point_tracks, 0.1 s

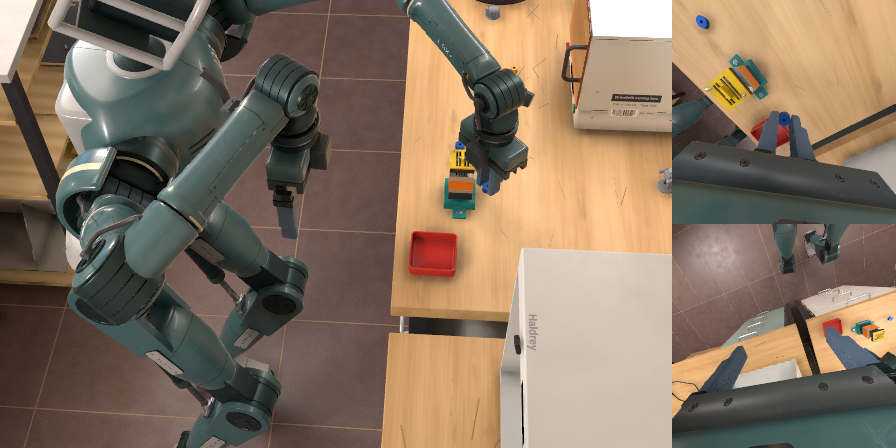R -49 -39 1388, 4 61 79, 20 -78 59, 110. L 252 -68 1701, 4 61 79, 61 62 -50, 16. Base. Camera 1448, -4 -61 -79
0: (291.8, 134.3, 1.293)
1: (287.9, 232.3, 1.350)
2: (309.0, 158.2, 1.426)
10: (493.5, 132.7, 1.605)
11: (494.7, 188.3, 1.692)
12: (479.9, 175.2, 1.710)
base: (0.000, 0.000, 0.000)

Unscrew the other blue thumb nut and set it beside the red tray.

0: (291.8, 134.5, 1.292)
1: (287.8, 232.4, 1.350)
2: (308.9, 158.3, 1.426)
10: (500.0, 157.9, 1.606)
11: (499.1, 211.9, 1.693)
12: (489.0, 199.0, 1.710)
